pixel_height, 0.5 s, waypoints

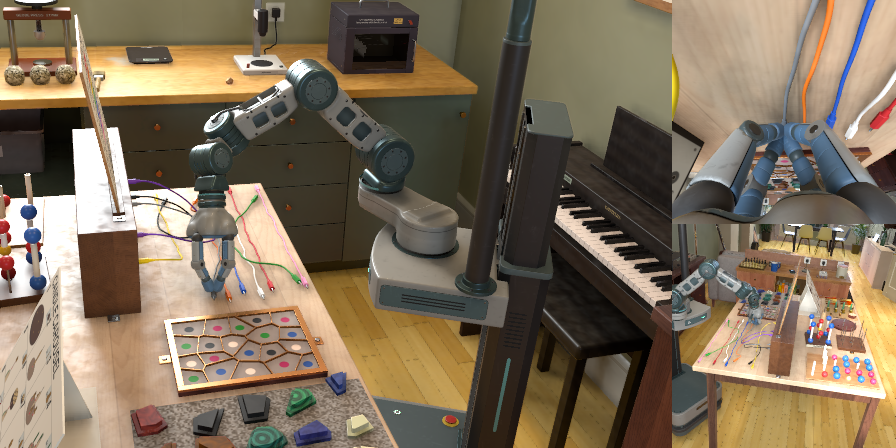R -199 898 1453, 8 87 -48, 81 -34 -48, 1, tips 0 -11 159, 12 0 160, 0 9 158, -9 0 158. Base. Camera 925, 3 45 89, 100 -7 0

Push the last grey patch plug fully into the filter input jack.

R212279034500500500499t500516491i478500487m500482489r519500489 B500500500
